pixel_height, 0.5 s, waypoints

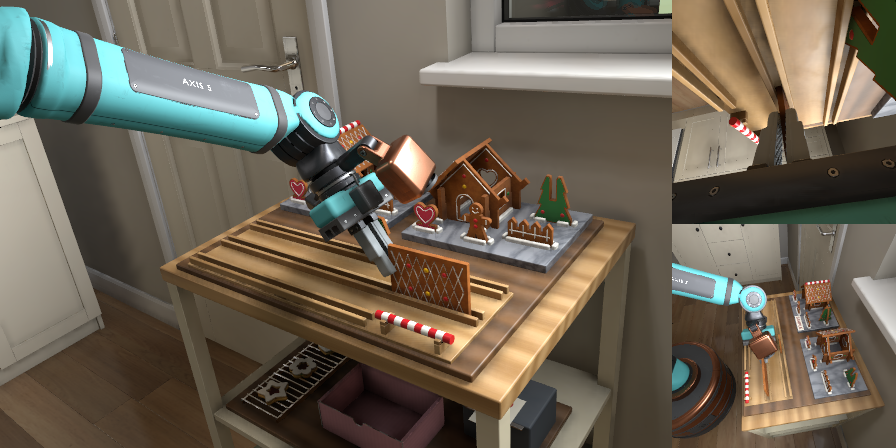R 22 413 729, 44 82 -37, 64 0 77, 6. Camera 482, -5 42 90, 99 13 0

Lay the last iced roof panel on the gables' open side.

R388249091499498501499
